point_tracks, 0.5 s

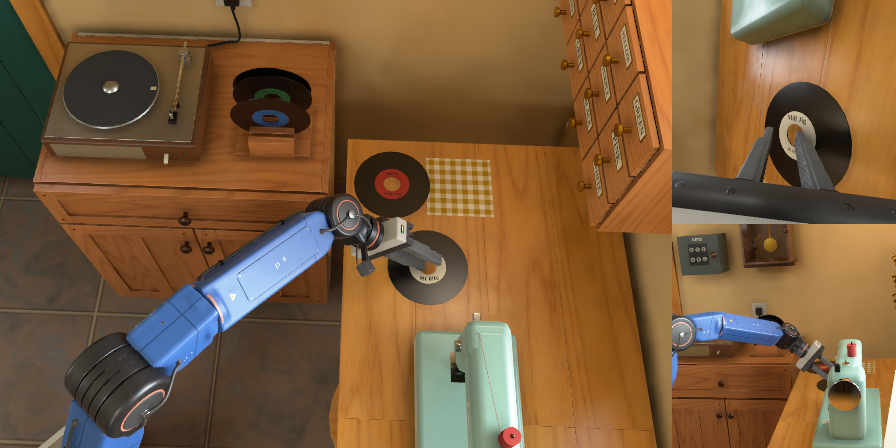R 196 80 1455, 74 34 59, -67 29 68, 35. Camera 2131, 1 -44 -90
0: (388.1, 242.4, 1.385)
1: (436.9, 257.2, 1.436)
2: (417.3, 263.6, 1.474)

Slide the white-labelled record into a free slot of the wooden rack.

0: (341.8, 238.3, 1.388)
1: (391.3, 253.7, 1.443)
2: (371.7, 260.1, 1.480)
